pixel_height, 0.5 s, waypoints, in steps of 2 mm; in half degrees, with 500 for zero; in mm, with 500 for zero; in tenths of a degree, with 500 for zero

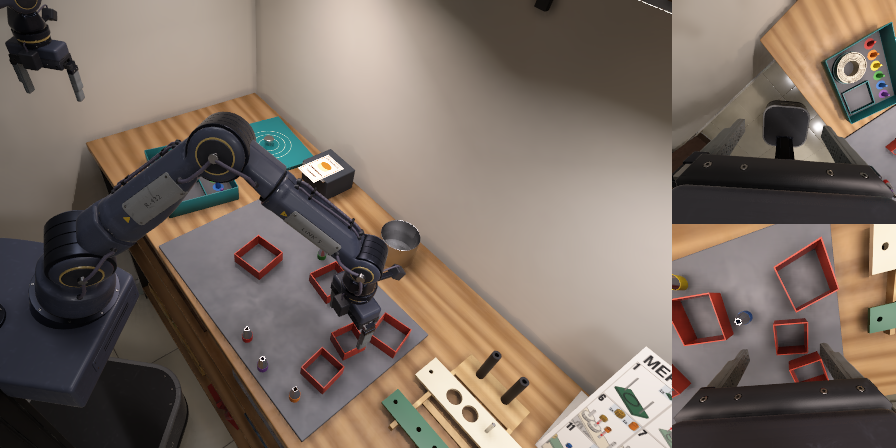R 125 840 490, -1 100 0, 51 1 -86, 101. L -595 637 942, 0 100 0, 99 0 -11, 110. Base. Camera 1791, 9 73 68, 99 -12 0

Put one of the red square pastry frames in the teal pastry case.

R350330465500500499500 L053090577500500500500 B500500500
